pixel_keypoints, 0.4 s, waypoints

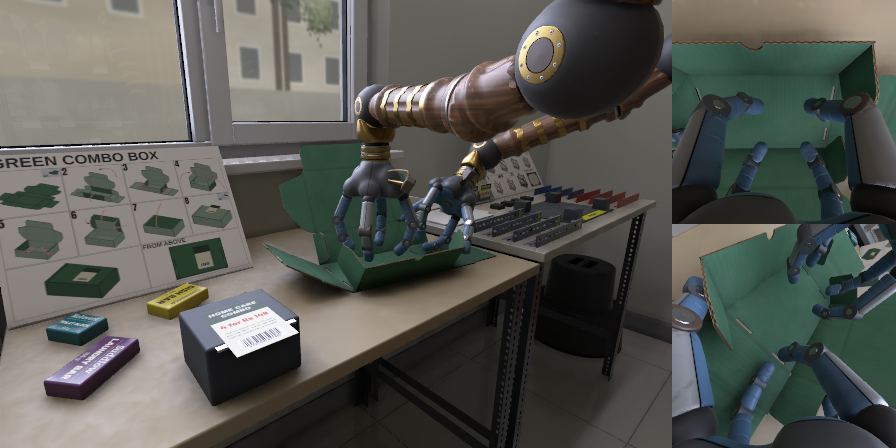R 205 29 883, -64 74 -22, -54 -22 82, 195, tips 0 -127 170, 1 0 173, 0 94 182, -36 1 177. L 82 45 782, 1 97 25, -31 24 -92, 83, tips 0 51 179, 51 0 179, 0 -52 179, -51 0 179. Base. Camera 1067, -1 -97 -26

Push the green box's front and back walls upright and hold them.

R612466500618536504555504496t500500500i500500500m502500500r486502503 L538484517532578515542551520t500500500i500500500m500501500r500500500 B500500500
